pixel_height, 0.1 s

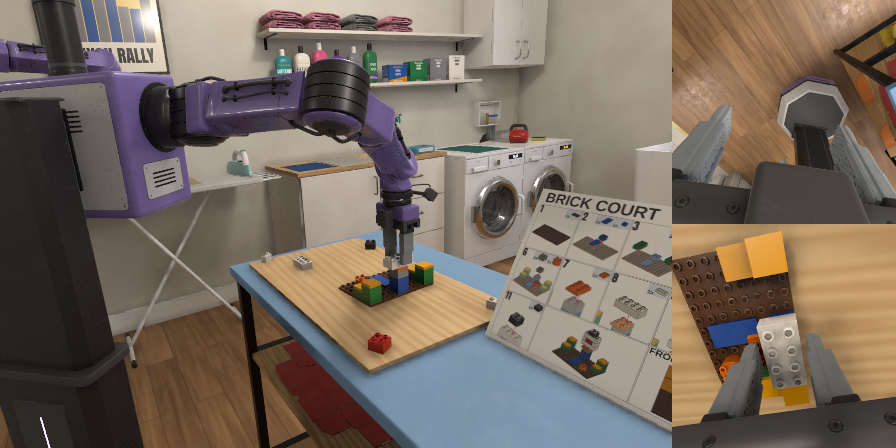R 121 339 919, 0 100 0, 54 0 -84, 42. L -667 57 1324, 0 100 0, 97 0 -24, 94. Camera 444, -2 27 96, 100 6 0

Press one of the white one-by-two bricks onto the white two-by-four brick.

R401238146499487502500 L117138387
